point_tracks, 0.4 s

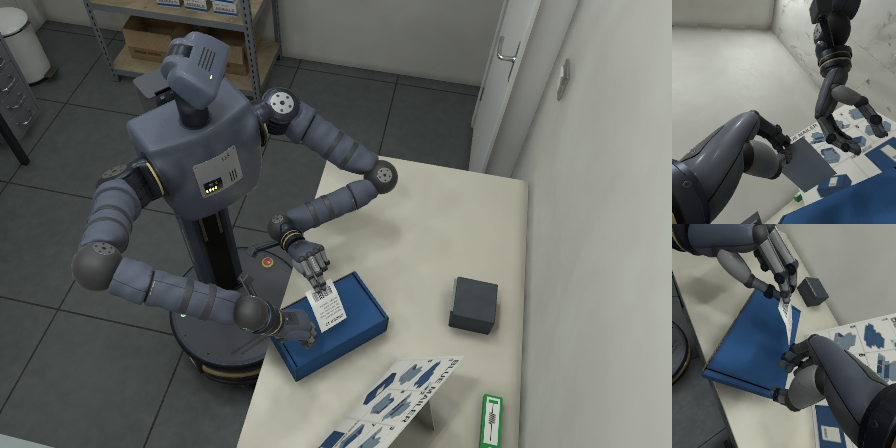R -107 269 1391, -11 61 78, 92 -23 31, 29, tips 15 25 124, 21 69 126, 4 69 126, -12 70 122, -27 71 109. L -42 155 1419, 49 86 -14, -22 28 94, 0, tips 16 -44 121, 23 -53 125, 6 -52 124, -10 -43 56, -22 -42 51. Base. Camera 1437, 1 -59 -81
0: (293.0, 310.4, 1.297)
1: (280.5, 338.1, 1.383)
2: (300.0, 332.2, 1.399)
3: (0.015, 0.025, 0.124)
4: (0.021, 0.069, 0.126)
5: (0.004, 0.069, 0.126)
6: (-0.012, 0.070, 0.122)
7: (-0.027, 0.071, 0.109)
10: (294.3, 244.1, 1.435)
11: (317.2, 287.1, 1.428)
12: (318.8, 285.7, 1.409)
13: (0.016, -0.044, 0.121)
14: (0.023, -0.053, 0.125)
15: (0.006, -0.052, 0.124)
16: (-0.010, -0.043, 0.056)
17: (-0.022, -0.042, 0.051)
base: (0.000, 0.000, 0.000)

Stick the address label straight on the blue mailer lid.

0: (293.1, 310.5, 1.298)
1: (280.7, 338.2, 1.384)
2: (300.1, 332.3, 1.399)
3: (0.015, 0.024, 0.124)
7: (-0.027, 0.072, 0.109)
10: (293.6, 252.2, 1.455)
11: (315.3, 295.2, 1.445)
12: (316.7, 293.8, 1.426)
13: (0.019, -0.068, 0.108)
14: (0.019, -0.032, 0.114)
15: (0.005, -0.034, 0.111)
17: (-0.021, -0.041, 0.052)
